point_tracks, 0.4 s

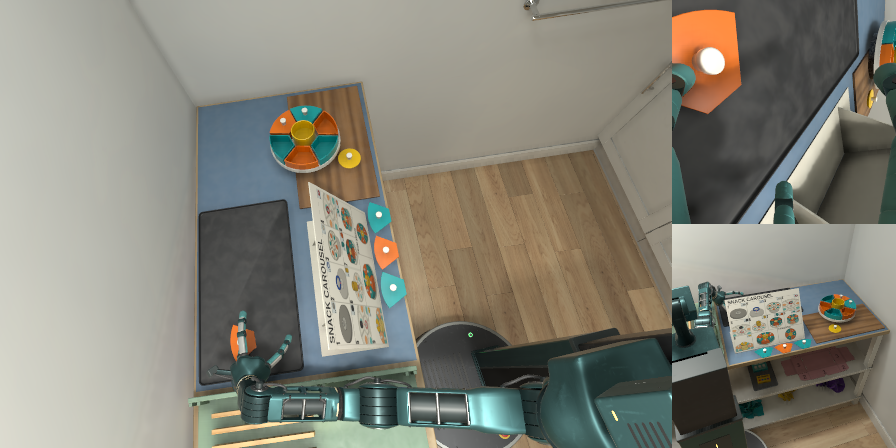R -215 309 1015, -1 -53 85, 63 -66 -41, 148, tips 0 -83 153, 73 42 153, -73 42 153. Base. Camera 1117, -6 -37 -93
0: (248.5, 373.7, 0.914)
1: (240.5, 351.3, 1.049)
2: (273.9, 318.4, 0.981)
3: (0.000, -0.083, 0.153)
4: (0.073, 0.042, 0.153)
5: (-0.073, 0.042, 0.153)
base: (0.000, 0.000, 0.000)

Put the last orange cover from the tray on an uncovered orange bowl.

0: (248.8, 378.8, 0.907)
1: (245.1, 356.0, 1.047)
2: (277.2, 324.0, 0.973)
3: (0.000, -0.085, 0.152)
